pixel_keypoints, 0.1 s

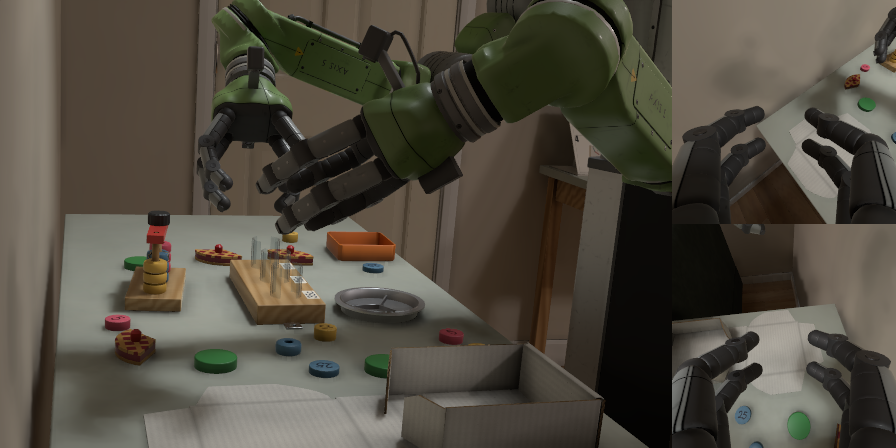R -89 -37 992, 8 82 -57, -98 -3 -18, 47, tips 18 -32 147, 18 32 147, -18 32 147, -18 -32 147. L -33 -20 764, -82 46 35, 37 -4 93, 39, tips 18 28 147, 18 -27 147, -18 -27 147, -18 28 146. Base. Camera 418, 7 -98 -21

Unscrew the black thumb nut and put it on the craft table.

R415327500450450500385447500t500500500i500501500m500501500r500499500 L606328482530458509485462516i500500500m500500500r500500501 B500500500
